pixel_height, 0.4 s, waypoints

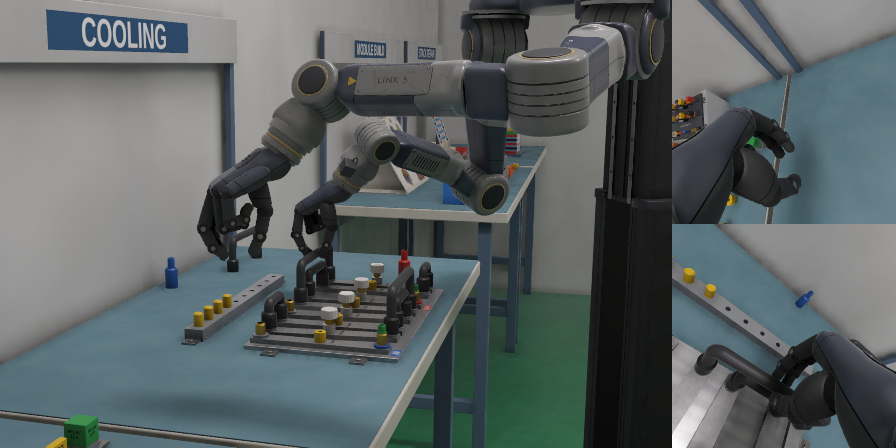R -38 346 1651, 0 100 0, -96 0 27, 12, tips 15 33 124, 24 60 125, 6 60 126, -10 41 58, -21 40 52. L -131 243 1178, 0 100 0, 97 0 24, 26, tips 15 -26 124, 24 -67 126, 7 -68 126, -9 -40 65, -22 -38 59. Base. Camera 440, 0 18 98, 100 0 0

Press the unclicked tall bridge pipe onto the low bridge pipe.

R314246102500500501509t500495500i500505500m500505500r500499501l500500501 L237247198500499501501t500499500m500500500r500500500l500500499 B500499500
